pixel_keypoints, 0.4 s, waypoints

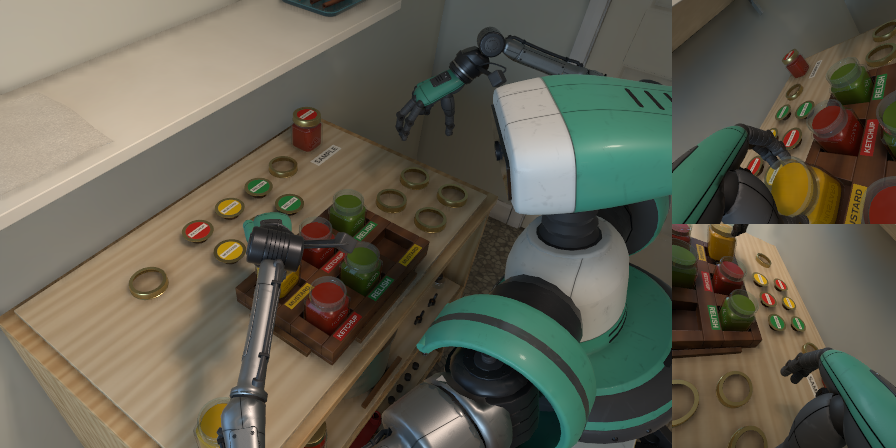R 199 -203 1132, -4 72 69, -99 8 -14, 89, tips 15 -6 125, 24 99 126, 6 99 126, -10 40 66, -22 39 59. L -100 58 899, -10 57 81, 14 82 -56, 58, tips 15 -11 124, 24 -83 125, 6 -84 125, -10 -43 56, -22 -42 51. Base. Camera 812, 4 -72 -69

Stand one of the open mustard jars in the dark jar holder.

R598287500t500500500i500500500m500500500l500500500 L443490511444576508441533502t501480497i499510499m500509498r500499499l500500500
